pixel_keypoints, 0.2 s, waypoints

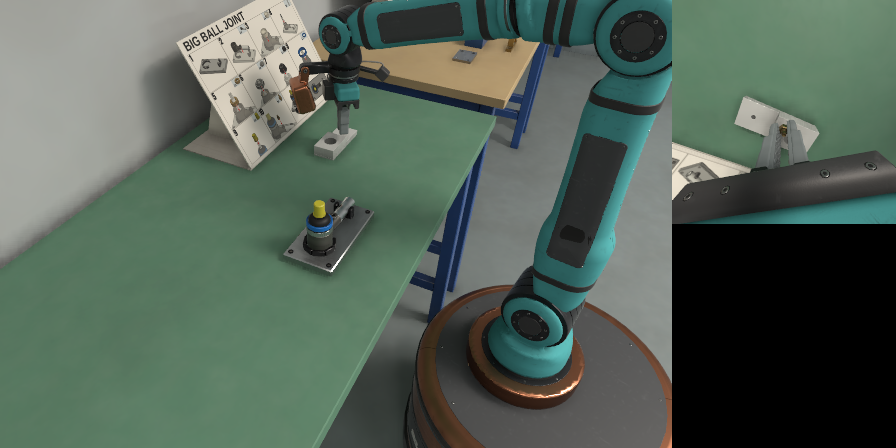R 16 -225 1225, -1 76 65, 20 64 -74, 11. Camera 1506, 1 -76 -65

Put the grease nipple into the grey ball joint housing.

R505292450503365450505372456
